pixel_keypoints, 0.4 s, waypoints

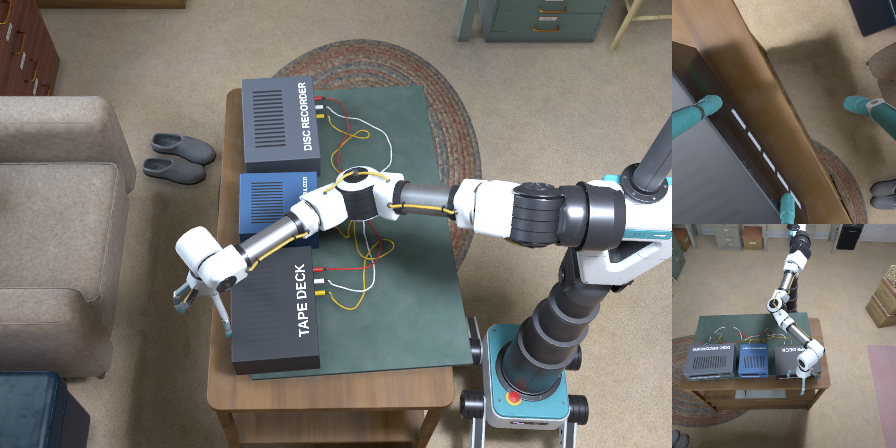R -295 202 1832, -4 51 86, -55 -73 41, 136, tips 0 -76 202, 64 37 202, -61 40 202. Base. Camera 1785, 2 -50 -86

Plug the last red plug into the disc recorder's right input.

R369592500391665499359586501t500495499i504502499m493500499 B500499500
